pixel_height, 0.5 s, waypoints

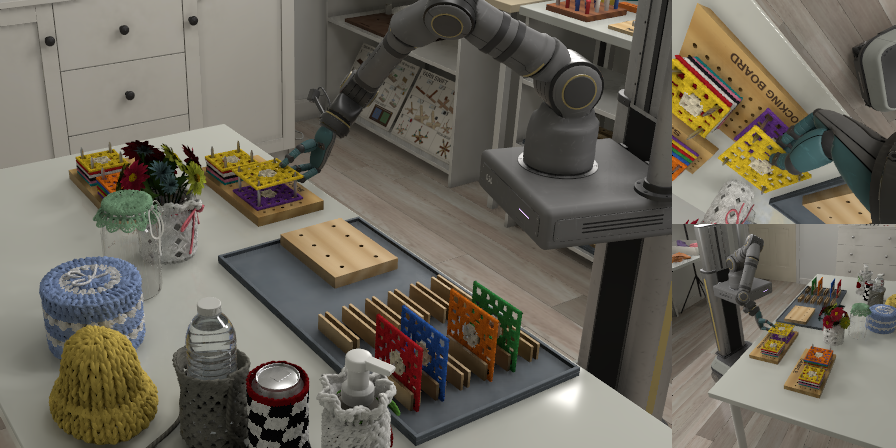R -89 760 1742, -83 17 -53, 17 98 5, 2, tips 13 31 104, 19 45 106, 3 46 106. Base. Camera 828, 1 45 89, 100 -1 0

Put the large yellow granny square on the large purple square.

R284174054514500478498t502508497i499495498m500498499 B500500500
